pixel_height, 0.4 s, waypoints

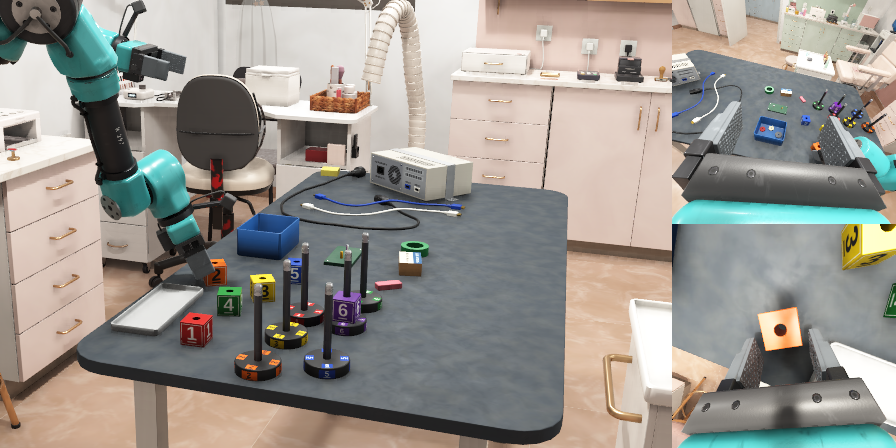R -241 524 1465, 39 91 11, 28 -1 -96, 57. L -333 180 1697, 97 22 -14, -14 2 -99, 94. Camera 563, 1 29 96, 100 -3 0

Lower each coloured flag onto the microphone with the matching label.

R202271023500500500498 L170066383
